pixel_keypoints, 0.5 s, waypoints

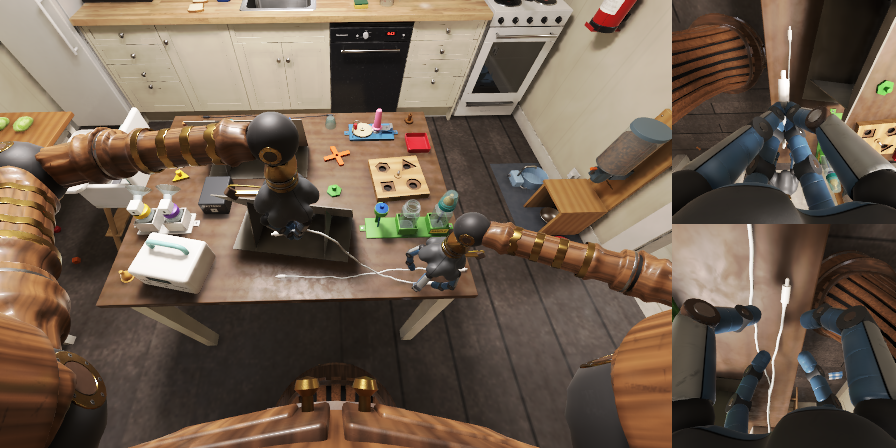R 279 163 922, -15 53 83, -63 59 -49, 74, tips 0 -52 179, 41 0 179, 0 42 179, -41 0 179. L -100 16 700, 0 54 84, -70 -60 38, 0, tips 0 11 182, 9 1 183, 0 -9 183, -9 1 183. Base. Head 0 57. Camera 940, 0 -54 -84

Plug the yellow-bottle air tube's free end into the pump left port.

R602553508589568496580584518t500524500i485500500m500483500r515500500 L489425381488479397492483401t500468478i453499466m500547466r547499466 B500500500 E499500
